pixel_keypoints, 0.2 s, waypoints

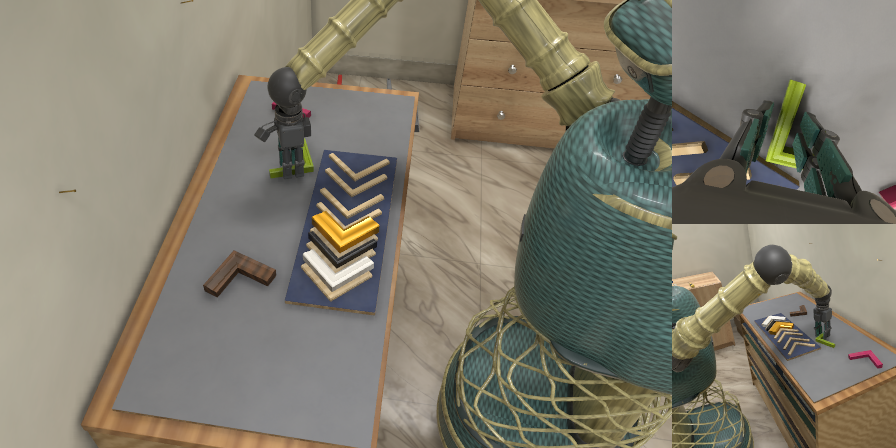R -110 -146 1571, -1 67 74, -23 -72 65, 38. Base. Camera 1102, 0 -67 -74

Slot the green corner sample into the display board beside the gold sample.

R453354500456414508455406492 B500500500
